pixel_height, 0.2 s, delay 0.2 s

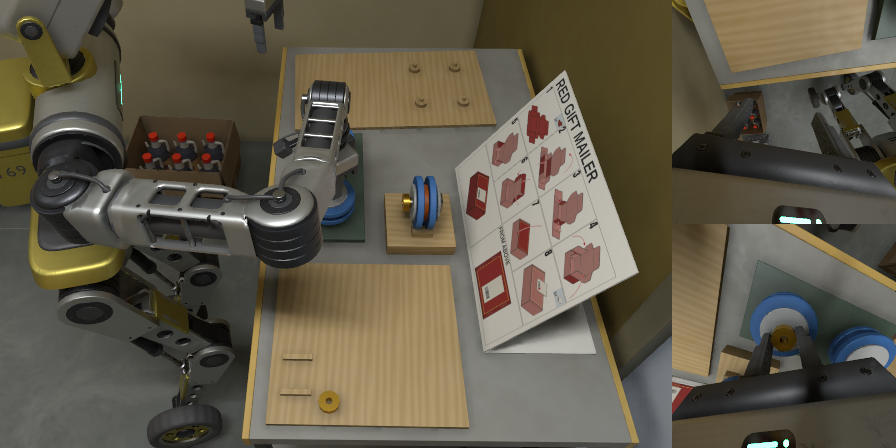R -11 817 697, 0 100 0, -57 0 82, 32. L -145 768 1097, 0 100 0, -36 0 -93, 83. Base. Camera 909, 0 80 60, 100 0 0

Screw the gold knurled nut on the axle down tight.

R329185092500556500494 L270034141 B500500500
